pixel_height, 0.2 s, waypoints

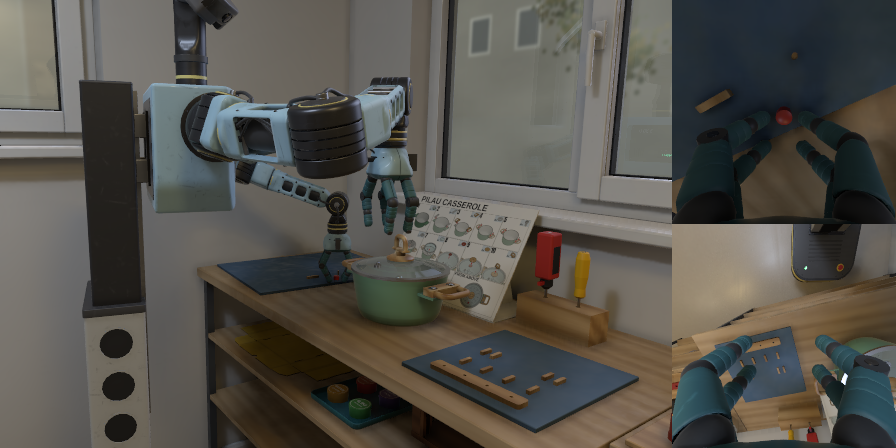R 95 157 972, 0 100 0, -37 0 93, 65, tips 19 -41 131, 19 40 131, -19 40 131, -19 -40 131. L 8 422 1592, 0 100 0, 100 0 4, 28, tips 19 22 131, 19 -22 131, -19 -22 131, -19 22 131. Base. Camera 446, 0 16 99, 100 -1 0

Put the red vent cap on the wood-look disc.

R387222289500500500500t500500500i500500500m500500500r500500500 L336276023500499500495t500495500i500504500m500505500r500495500 B500500500
